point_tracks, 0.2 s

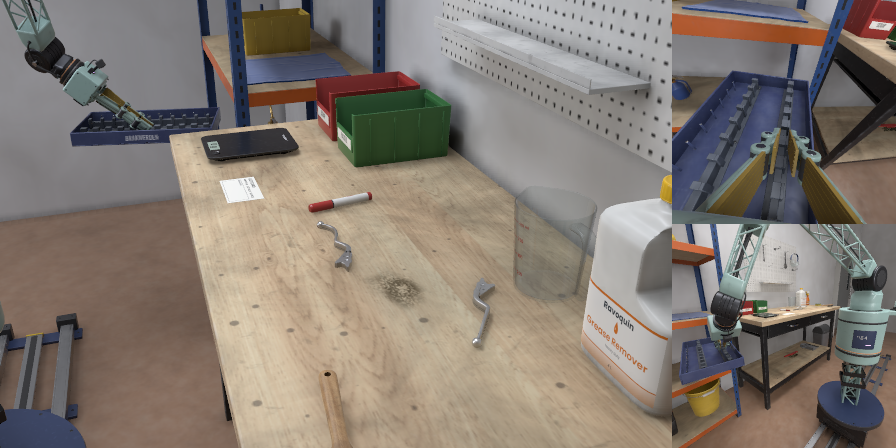R -584 -300 2180, 76 57 32, 6 43 -90, 16. Base. Camera 970, -2 -90 -43
0: (108.9, 99.5, 2.142)
1: (143.8, 122.4, 2.197)
2: (141.7, 126.0, 2.164)
base: (0.000, 0.000, 0.000)

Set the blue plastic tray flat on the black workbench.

0: (95.6, 88.2, 2.101)
1: (130.8, 113.1, 2.144)
2: (129.0, 115.1, 2.125)
